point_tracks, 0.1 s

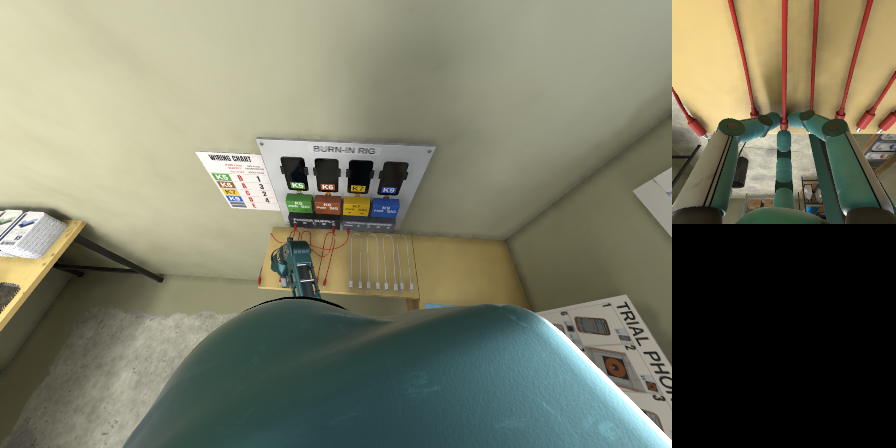R -178 209 858, -2 68 73, 83 42 -37, 13, tips 0 -14 152, 12 7 152, -15 8 152. Base. Head -30 57. Camera 855, 0 -54 -84
0: (283.7, 260.1, 0.770)
1: (285.3, 275.4, 0.864)
2: (291.7, 279.8, 0.852)
3: (0.000, -0.014, 0.152)
4: (0.012, 0.007, 0.152)
5: (-0.015, 0.008, 0.152)
base: (0.000, 0.000, 0.000)
head: (-0.516, 1.001)

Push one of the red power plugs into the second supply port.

0: (283.0, 258.6, 0.759)
1: (285.9, 275.1, 0.851)
2: (289.9, 277.8, 0.844)
3: (0.000, -0.008, 0.150)
4: (0.005, 0.003, 0.148)
5: (-0.009, 0.004, 0.149)
